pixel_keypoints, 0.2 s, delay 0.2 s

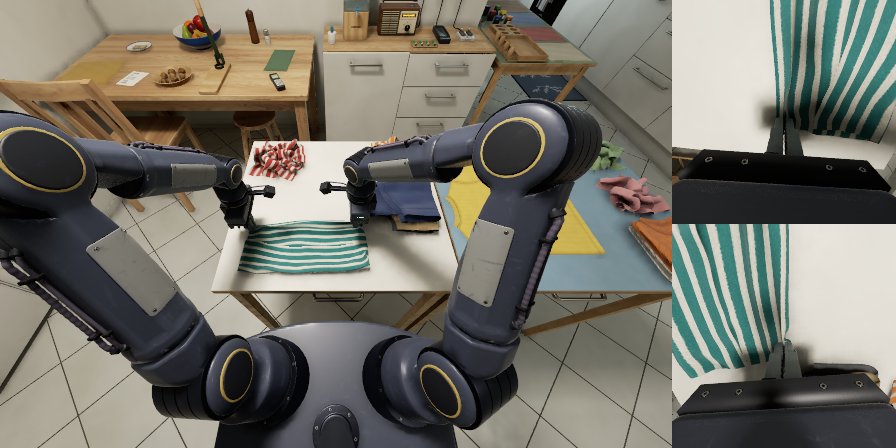R 60 -8 727, 0 53 85, -1 -85 53, 2. L -249 4 719, 0 53 85, 2 85 -53, 2. Base. Head 0 56. Camera 1441, 0 -56 -83

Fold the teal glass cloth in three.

R523460447520498465520492457 L396467448411505465412498458 B500500500
